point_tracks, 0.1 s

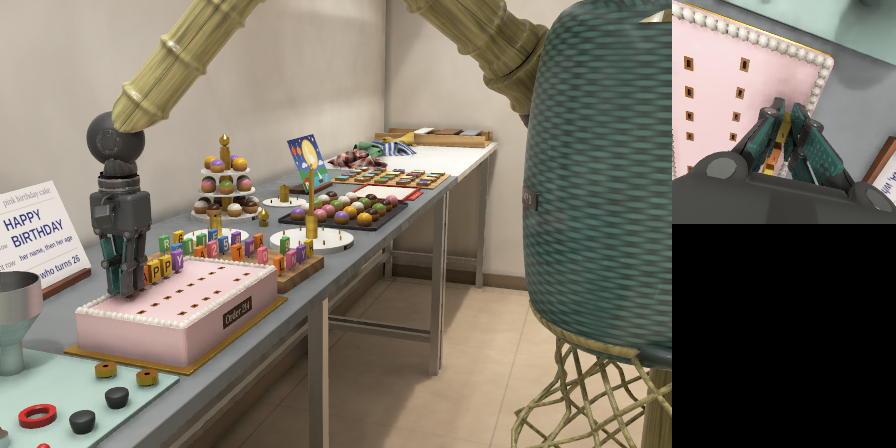R -343 92 1114, -1 97 24, -94 -9 34, 11. Base. Camera 447, 0 -97 -23
0: (120.0, 207.7, 1.085)
1: (133.0, 280.6, 1.108)
2: (117.0, 278.4, 1.119)
base: (0.000, 0.000, 0.000)

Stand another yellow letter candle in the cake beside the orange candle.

0: (120.0, 207.8, 1.085)
1: (139.0, 281.6, 1.105)
2: (111.2, 277.7, 1.123)
